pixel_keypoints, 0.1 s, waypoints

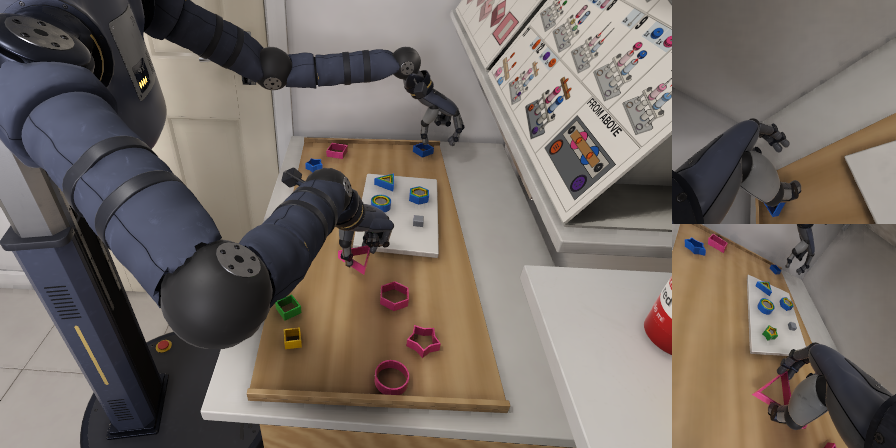R 46 53 871, -1 79 62, 68 -45 58, 42, tips 15 16 124, 24 73 125, 6 74 125, -10 41 59, -21 41 54. L 267 -219 1193, 0 79 61, -100 4 -5, 52, tips 15 -13 124, 24 -80 125, 7 -80 125, -10 -40 66, -22 -39 60. Base. Camera 660, 0 -79 -62

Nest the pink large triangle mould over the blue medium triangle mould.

R537418592526500592541485578t501512498i499493499m500493498r500501497l500500498 L608306502590373503614371502t500500500i500500500m500500500r500500500l500500500 B500500501
